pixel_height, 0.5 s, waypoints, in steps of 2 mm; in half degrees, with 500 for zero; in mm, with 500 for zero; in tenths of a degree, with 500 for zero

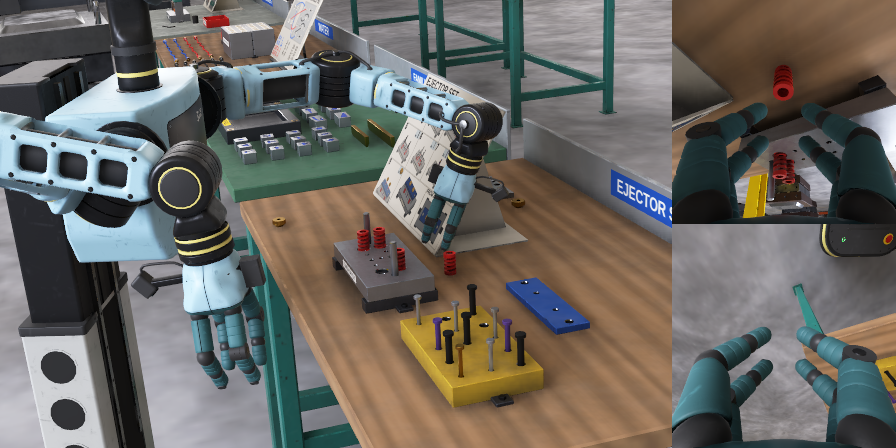R -148 501 958, 14 99 -1, 11 0 99, 22, tips 19 -19 131, 19 19 131, -19 19 131, -19 -20 131. L 135 625 1641, -33 94 9, -27 0 -96, 31, tips 19 24 131, 19 -23 131, -19 -23 131, -19 23 131. Base. Camera 1521, -3 34 94, 100 8 0

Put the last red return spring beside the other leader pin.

R239364510500500500500t500500500i500500500m500500500r500500500 L440249433500500500499t500500500i500500500m500500500r500500500
